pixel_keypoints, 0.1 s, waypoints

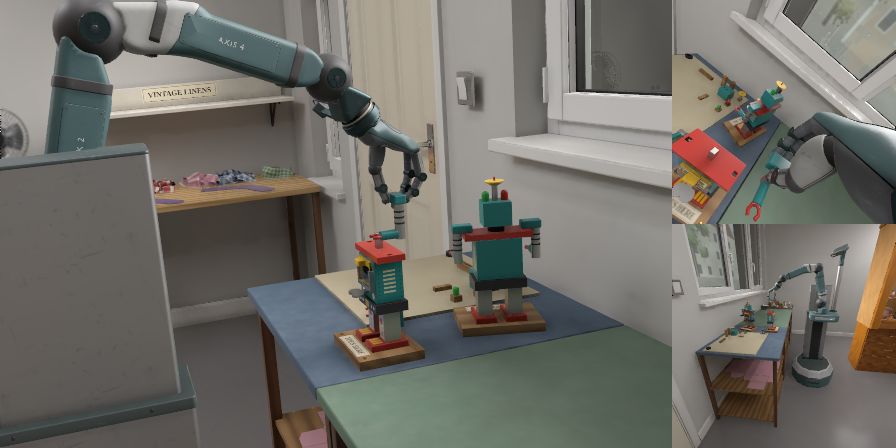R 101 -50 1309, 5 95 30, 96 -13 26, 17, tips 14 30 124, 24 61 126, 6 62 125. Base. Camera 557, -8 -97 -22

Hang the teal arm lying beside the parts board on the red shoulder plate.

R556350500552455501564453498t502517495i498490497m500495498 B502500500
